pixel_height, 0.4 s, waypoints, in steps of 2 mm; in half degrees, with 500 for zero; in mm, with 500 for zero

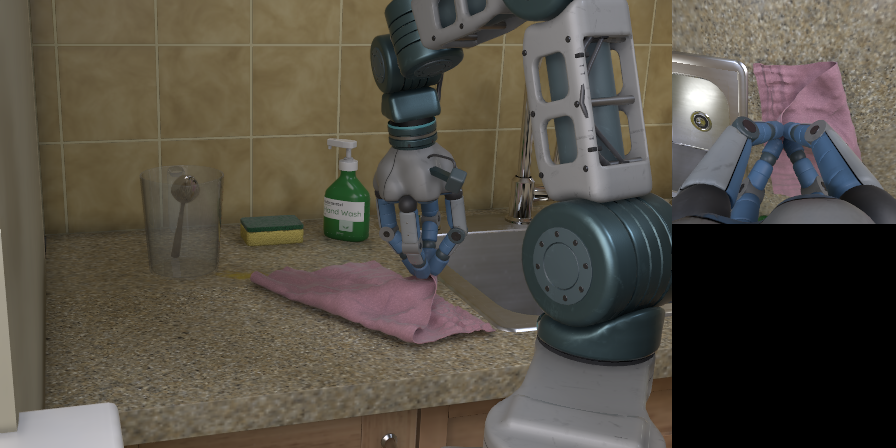R 123 367 1098, 14 99 8, -93 10 36, 4, tips 0 -13 158, 10 0 159, 0 10 159, -13 0 159. Camera 1355, 1 28 96, 100 -3 0

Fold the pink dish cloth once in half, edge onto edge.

R446261496507528499496t500508496i487500492m500485492r514500493
